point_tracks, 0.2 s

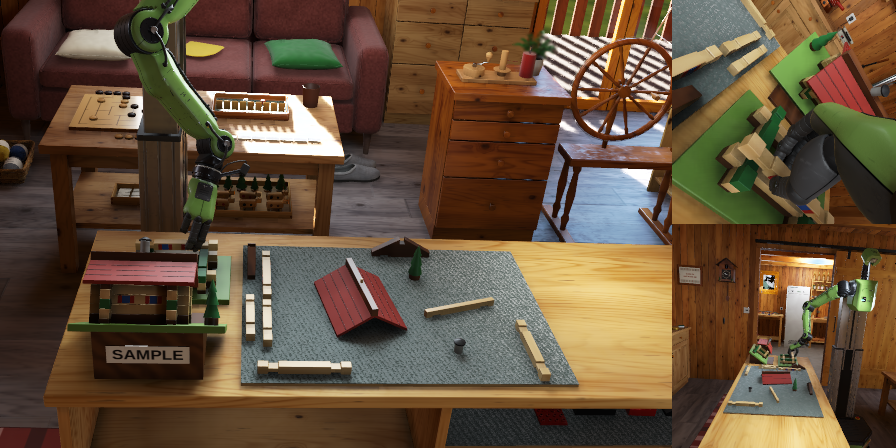R -318 39 1845, -38 82 43, 9 50 -86, 14, tips 16 32 124, 24 61 125, 6 61 125, -10 43 56. Base. Camera 1036, 8 -87 -49
0: (208.6, 195.8, 1.793)
1: (192.0, 236.8, 1.859)
2: (191.2, 244.7, 1.830)
3: (0.016, 0.032, 0.124)
4: (0.024, 0.061, 0.125)
5: (0.006, 0.061, 0.125)
6: (-0.010, 0.043, 0.056)
base: (0.000, 0.000, 0.000)

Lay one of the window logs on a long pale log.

0: (210.2, 197.1, 1.795)
1: (191.9, 239.1, 1.855)
2: (191.6, 244.0, 1.838)
3: (0.016, 0.040, 0.122)
4: (0.023, 0.057, 0.124)
5: (0.006, 0.056, 0.123)
